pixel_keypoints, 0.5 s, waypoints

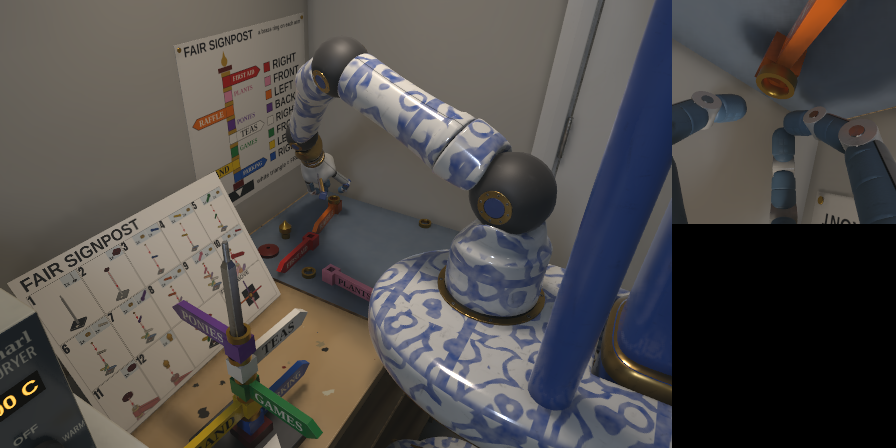R -23 -100 1323, 21 41 89, -92 -21 32, 21, tips 0 -39 140, 7 4 143, -8 4 144. Base. Camera 715, 1 -84 -54

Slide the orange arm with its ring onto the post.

R482436521501470518484465520t500488507i503502503m498502503 B500500500
